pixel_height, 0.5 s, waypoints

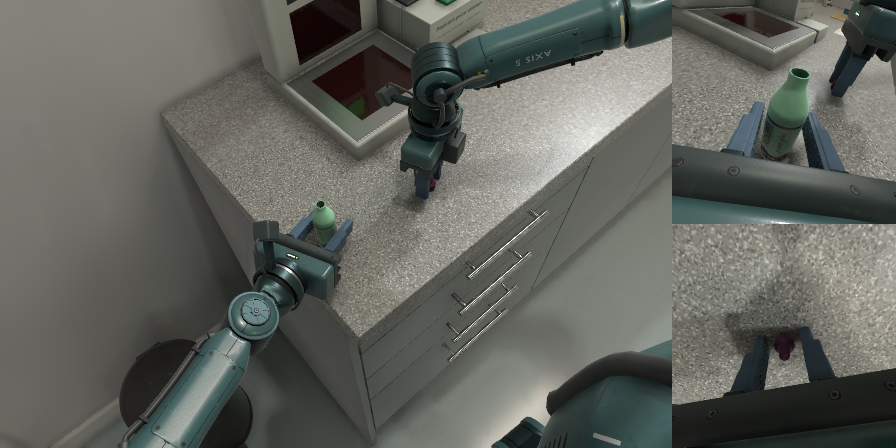R 80 615 501, -1 100 0, 52 0 86, 34. L -74 591 416, 43 27 86, 89 0 -45, 42. Camera 628, -9 82 57, 99 11 0

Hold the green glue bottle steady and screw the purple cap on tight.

R427181013500500500466 L329222037500500500458
